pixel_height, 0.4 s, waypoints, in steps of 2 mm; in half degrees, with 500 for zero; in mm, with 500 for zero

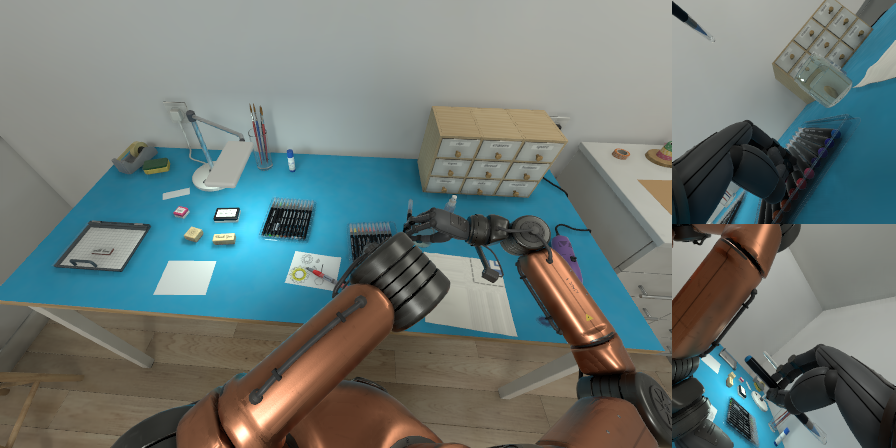R 159 488 385, -74 65 18, -64 -76 14, 6, tips 12 29 104, 20 47 105, 5 48 105, -8 37 47. L 116 690 474, 15 81 57, -20 59 -78, 0, tips 18 -37 67, 14 -40 105, 5 -36 62, -8 -34 55. Camera 1458, 0 76 65, 100 0 0

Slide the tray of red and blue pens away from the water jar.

R409234486500500500494t501510497i500496498m500496498r500499500 L375254385499500500500t501499501i500500500m500500500r500500500
